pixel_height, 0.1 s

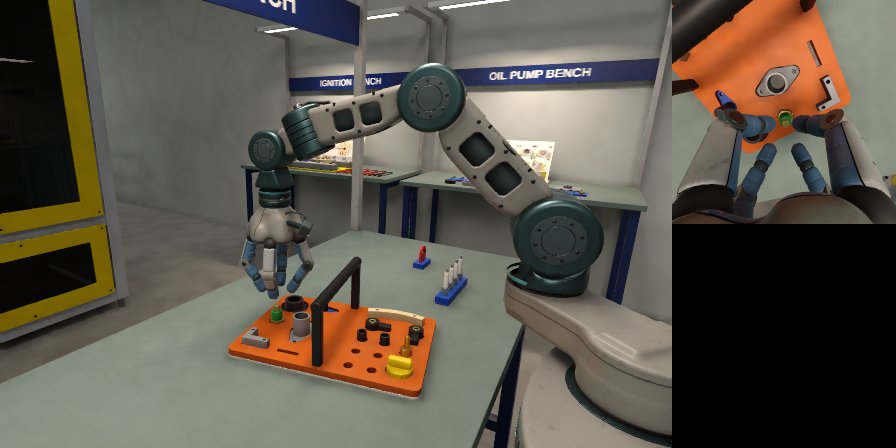R -113 319 730, -1 100 -1, -100 0 8, 37, tips 0 -28 157, 28 0 158, 0 28 157, -28 0 157. Base. Camera 413, 0 26 97, 100 -1 0

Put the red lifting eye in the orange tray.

R288275101500497500499t500500500i500500500m500500500r500500499
